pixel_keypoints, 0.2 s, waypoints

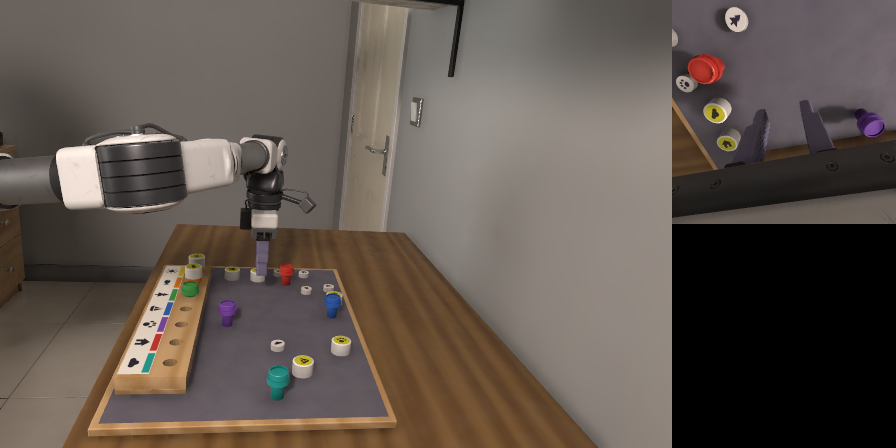R -148 82 1009, -9 96 28, 17 29 -94, 35. Base. Camera 459, 9 -96 -28

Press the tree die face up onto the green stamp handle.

R455474529451551527453566529 B500500500
